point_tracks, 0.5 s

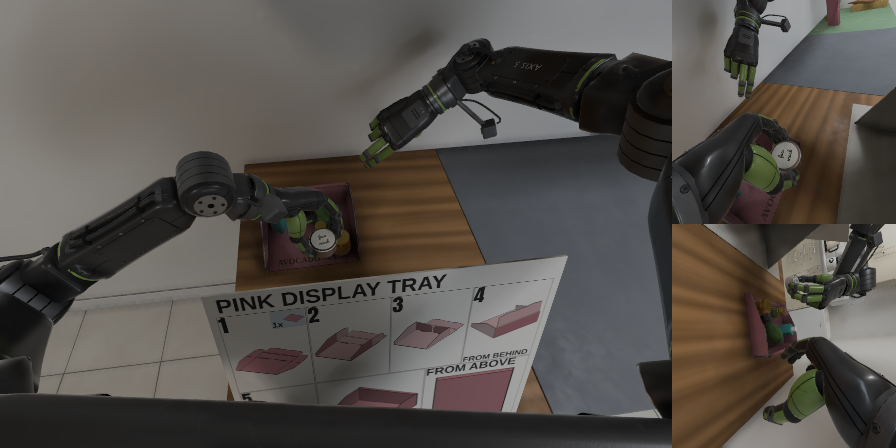R 98 -160 641, -36 16 92, -72 58 -38, 78, tips 15 0 124, 23 93 126, 6 93 125, -10 40 66, -21 39 60. L -23 30 527, 32 73 61, -64 64 -43, 42, tips 15 -19 124, 24 -75 125, 6 -76 125, -10 -43 56, -22 -42 51. Base. Head 2 56. Camera 575, 0 -56 -83
0: (414.0, 122.6, 0.530)
1: (395.0, 138.0, 0.659)
2: (364.9, 160.0, 0.622)
3: (0.015, 0.000, 0.124)
4: (0.023, 0.093, 0.126)
5: (0.006, 0.093, 0.125)
6: (-0.010, 0.040, 0.066)
7: (-0.021, 0.039, 0.060)
10: (294.9, 185.3, 0.454)
11: (310.2, 251.8, 0.513)
12: (333.1, 228.5, 0.540)
13: (0.015, -0.019, 0.124)
14: (0.024, -0.075, 0.125)
15: (0.006, -0.076, 0.125)
16: (-0.010, -0.043, 0.056)
17: (-0.022, -0.042, 0.051)
base: (0.000, 0.000, 0.000)
head: (0.034, 0.973)

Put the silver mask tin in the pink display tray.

0: (413.9, 122.7, 0.530)
1: (395.0, 138.0, 0.659)
2: (364.8, 160.2, 0.622)
4: (0.023, 0.093, 0.125)
5: (0.006, 0.094, 0.125)
6: (-0.010, 0.040, 0.065)
10: (263.9, 176.6, 0.465)
11: (294.7, 234.5, 0.534)
12: (304.5, 214.3, 0.560)
13: (0.017, -0.040, 0.119)
14: (0.023, -0.064, 0.123)
15: (0.006, -0.065, 0.122)
16: (-0.011, -0.043, 0.055)
17: (-0.021, -0.041, 0.051)
